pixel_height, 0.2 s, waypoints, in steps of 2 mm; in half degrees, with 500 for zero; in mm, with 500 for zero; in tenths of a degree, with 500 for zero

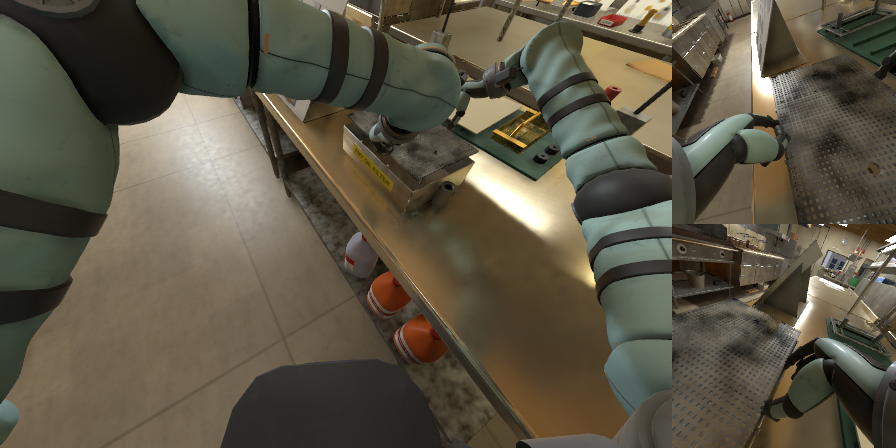R 248 312 508, -37 91 -22, -50 0 86, 33, tips 12 8 104, 13 70 105, 5 37 62. L 124 306 376, 45 89 11, 68 -26 -68, 0, tips 28 -66 79, 23 -93 102, 5 -34 54. Base. Camera 1284, 1 83 56, 100 -1 0

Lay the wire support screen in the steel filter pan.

R435122487500500500499t506500500i502500500m500500500 L394155490501502500500t500500500i507504500m500500500 B500500500
